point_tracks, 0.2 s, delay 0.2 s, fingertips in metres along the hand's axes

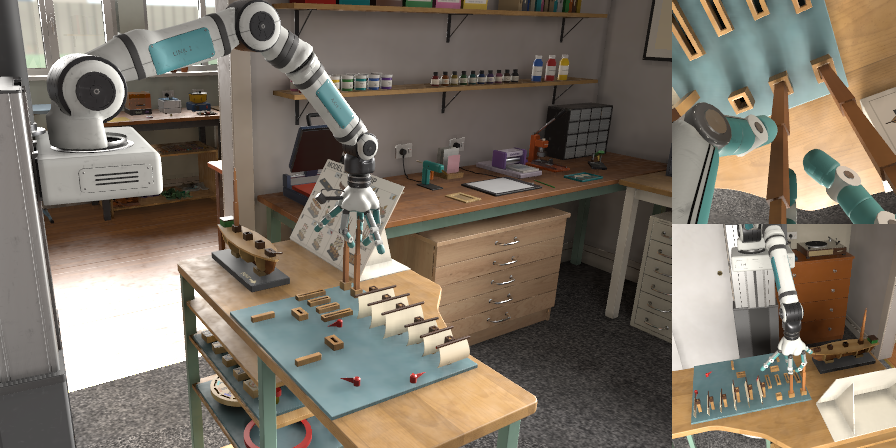R 56 43 1585, -2 95 32, 70 -21 68, 27, tips 0 -21 146, 112 -37 130, 13 17 146, -13 17 147, -112 -36 130. Base. Camera 703, 2 -95 -31
0: (357.8, 195.4, 1.547)
1: (350.4, 241.7, 1.569)
2: (362.5, 237.6, 1.601)
3 thumb: (0.000, -0.021, 0.146)
4 index: (0.112, -0.037, 0.130)
5 middle: (0.013, 0.017, 0.146)
6 ring: (-0.013, 0.017, 0.147)
7 little: (-0.112, -0.036, 0.130)
base: (0.000, 0.000, 0.000)

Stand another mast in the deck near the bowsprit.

0: (357.8, 195.3, 1.547)
1: (351.8, 241.1, 1.572)
2: (361.1, 238.0, 1.597)
3 thumb: (0.000, -0.012, 0.146)
4 index: (0.112, -0.036, 0.130)
5 middle: (0.011, 0.014, 0.146)
6 ring: (-0.009, 0.012, 0.147)
